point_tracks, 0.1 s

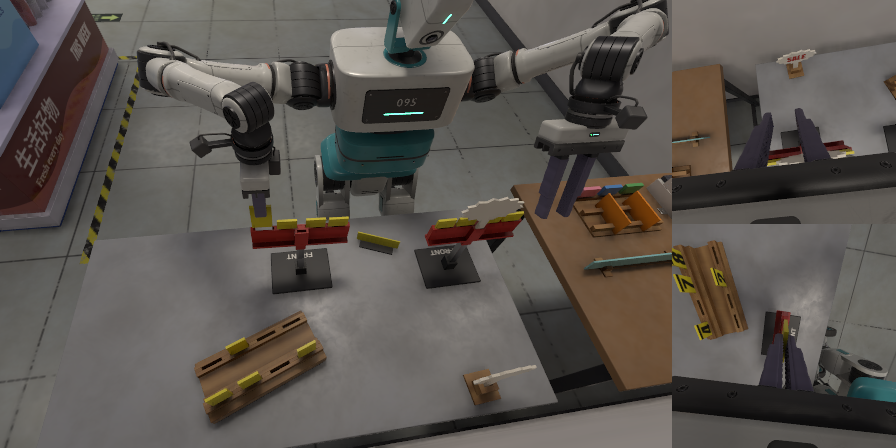R -162 -32 734, -11 56 82, -14 -83 54, 5. L 413 -27 651, 0 85 52, -99 8 -13, 35. Base. Camera 1676, 6 -55 -83
0: (254.9, 169.6, 0.636)
1: (259.6, 212.9, 0.728)
2: (259.3, 203.6, 0.741)
10: (575.4, 147.5, 0.589)
11: (539.3, 209.8, 0.648)
12: (565.4, 207.6, 0.655)
base: (0.000, 0.000, 0.000)

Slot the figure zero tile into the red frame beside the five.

0: (256.2, 172.3, 0.640)
1: (260.6, 214.1, 0.733)
2: (260.4, 206.6, 0.744)
10: (575.4, 147.4, 0.589)
11: (539.3, 209.7, 0.648)
12: (565.4, 207.5, 0.655)
